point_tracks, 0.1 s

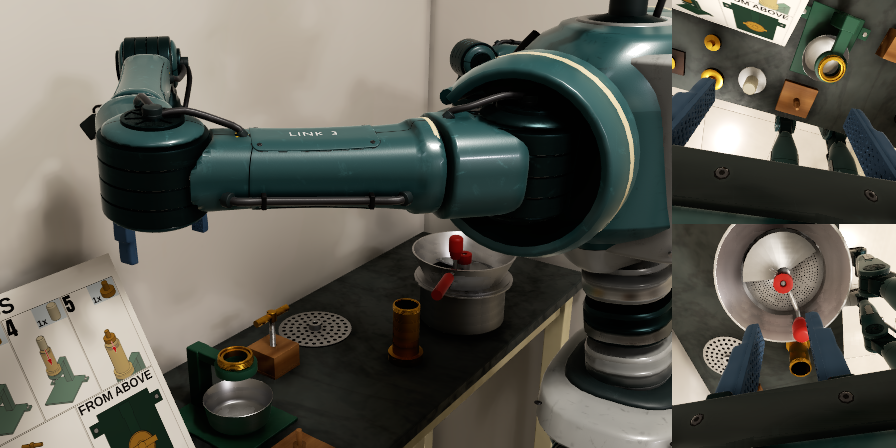R 223 -70 1352, 1 93 36, 81 20 -56, 37. L -207 16 965, 1 93 36, 55 -31 78, 110. Base. Camera 680, -1 -93 -36
0: (469.4, 112.6, 1.309)
1: (451.2, 179.0, 1.368)
2: (481.0, 184.8, 1.337)
10: (155.7, 140.1, 0.923)
11: (201.0, 219.7, 1.016)
12: (124.6, 253.8, 0.915)
base: (0.000, 0.000, 0.000)

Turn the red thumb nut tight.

done
